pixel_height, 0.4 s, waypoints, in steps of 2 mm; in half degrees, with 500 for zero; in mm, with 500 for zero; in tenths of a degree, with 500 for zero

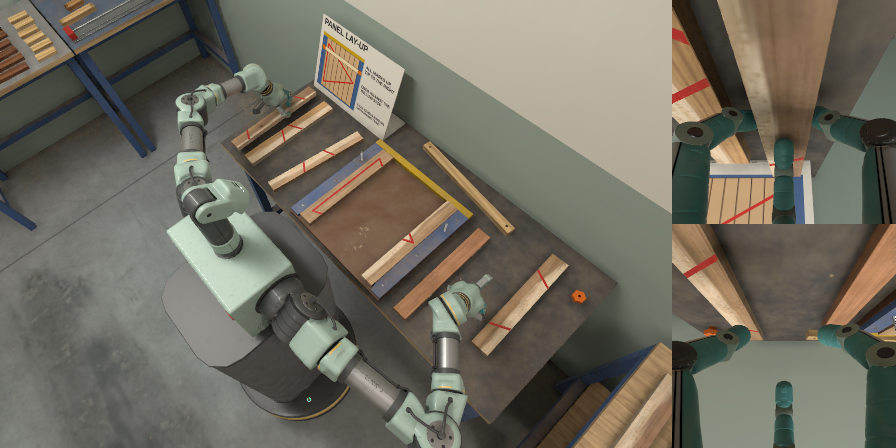R 307 1175 399, 51 73 45, -29 -34 89, 67, tips 0 -42 146, 36 21 147, -35 21 146. L -299 1267 1220, 30 92 26, -91 20 36, 33, tips 0 32 146, 25 -18 146, -9 -6 139. Base. Camera 2163, -7 88 47, 100 8 0

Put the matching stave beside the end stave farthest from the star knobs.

R476290494t500500500i500500500m500500500 L282092486499500501486t500479492i482526487m496497504 B500500500
